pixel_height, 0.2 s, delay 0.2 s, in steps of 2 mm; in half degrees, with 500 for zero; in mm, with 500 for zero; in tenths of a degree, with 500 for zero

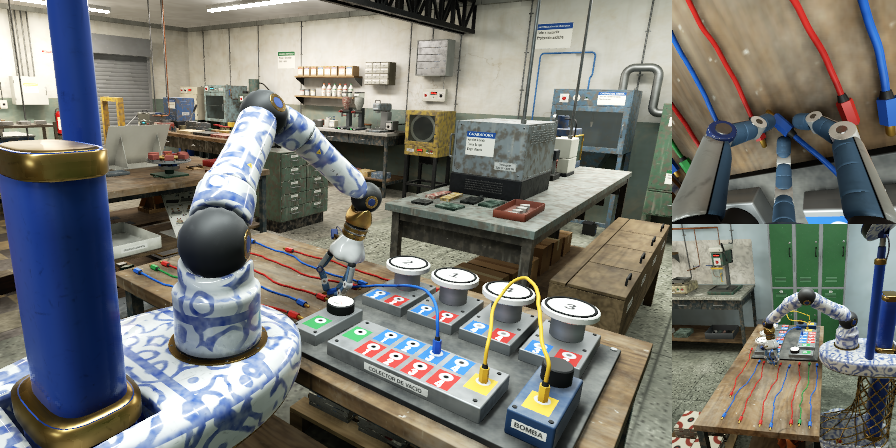R 10 483 1139, -28 96 3, 96 28 -8, 24, tips 0 -20 146, 18 10 146, -18 10 146. Base. Camera 1363, 1 26 96, 100 -3 0

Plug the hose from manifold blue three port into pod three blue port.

R333288439500500502498t500499501i497499500m503498500 B500500500
